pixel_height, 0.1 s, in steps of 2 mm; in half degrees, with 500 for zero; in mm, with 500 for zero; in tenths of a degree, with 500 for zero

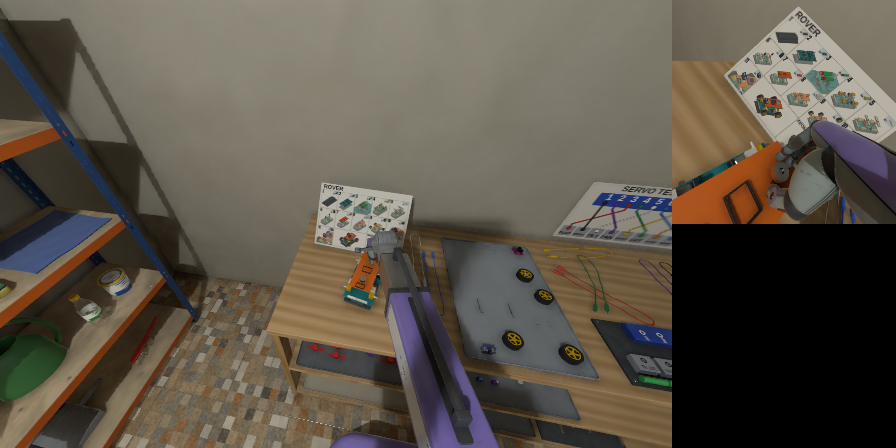R 146 767 680, 2 100 -1, -3 1 100, 32, tips 15 24 122, 24 71 123, 6 71 123, -9 31 75, -18 31 68. Base. Camera 1680, 0 65 76, 100 0 0

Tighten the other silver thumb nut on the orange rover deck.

R371257457501444502501t500500500i500499500m500500500r500501502l500501502 B500500500
